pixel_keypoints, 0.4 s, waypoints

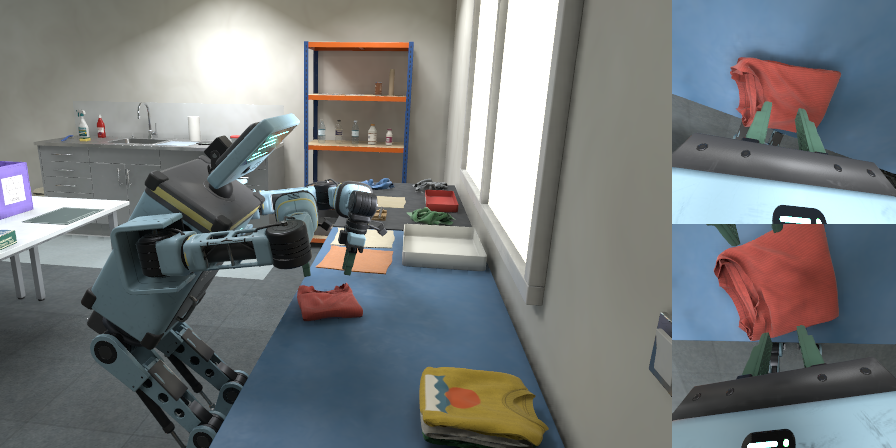R -89 138 1507, 15 95 28, 8 27 -96, 36. L 33 135 1520, -22 94 25, 10 28 -96, 34. Base. Camera 662, 2 -96 -27

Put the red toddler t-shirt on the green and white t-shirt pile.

R462541452471592454471603452 L522539453514602453512591454 B500500500
